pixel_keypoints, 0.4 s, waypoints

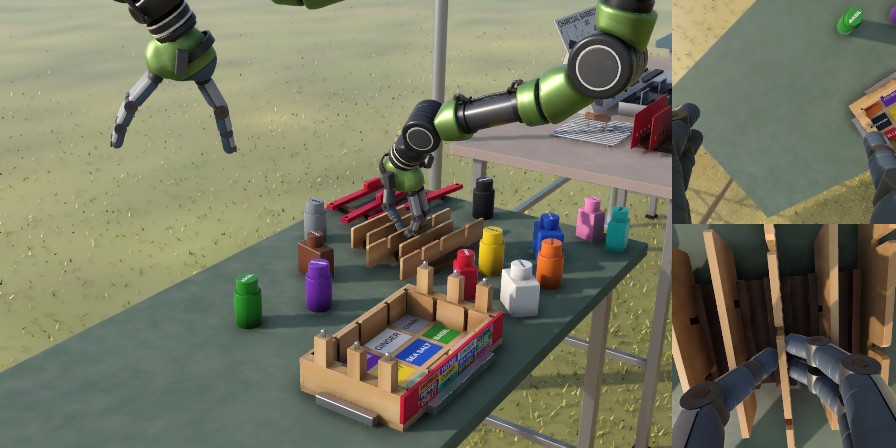R 138 7 1769, 13 88 46, 74 23 -64, 3, tips 0 -12 147, 12 9 148, -12 9 148. L -217 -115 1221, -15 89 43, 97 6 23, 126, tips 0 75 145, 12 -74 147, -12 -74 147. Base. Camera 1529, -1 -92 -39

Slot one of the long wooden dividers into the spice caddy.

R564415498566497497573501500t500521487i500483491m500483491 L346242500 B500500500
